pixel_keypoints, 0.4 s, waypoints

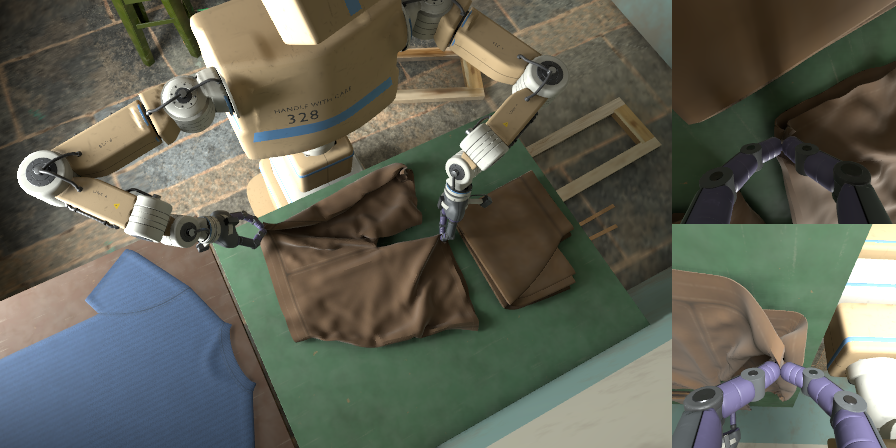R -188 10 1119, 57 -2 82, -44 -85 28, 0, tips 0 -12 145, 0 4 146. L 279 26 1177, -3 66 75, 2 75 -66, 0, tips 0 6 147, 0 -9 148. Base. Camera 1159, 1 -33 -94

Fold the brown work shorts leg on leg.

Rt500524487i500467477 L615465511607519509604506513t500471482i500541472 B500500500
